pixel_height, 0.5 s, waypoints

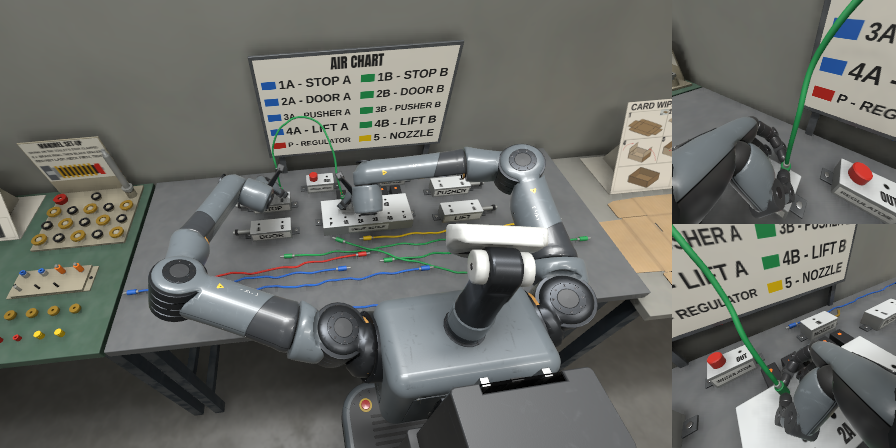R 1 802 750, -59 76 28, 61 20 76, 0, tips 16 34 107, 25 57 110, 6 46 63, -14 43 56. L -196 793 794, 48 75 45, 76 -11 -64, 2, tips 17 -33 108, 25 -57 109, 6 -46 63, -14 -43 56. Base. Camera 854, -2 77 64, 100 3 0

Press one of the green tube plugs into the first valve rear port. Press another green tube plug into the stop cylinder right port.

R343201052500500500499t504512494i499489493m500500499r500500500 L280190059500500500498t504486493i499513491m500500499r500500501 B500500500
